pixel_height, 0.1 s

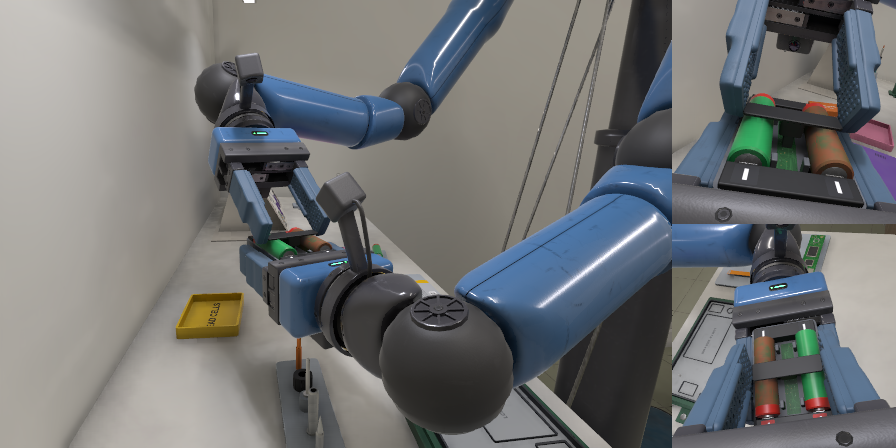R -41 92 382, 45 57 -69, -84 1 -54, 53. L -52 133 400, -53 0 85, 85 0 53, 63. Base. Camera 277, 1 24 97, 100 -3 0

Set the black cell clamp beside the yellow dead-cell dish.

R290217189500500500489 L282255144500500500489 B500500500
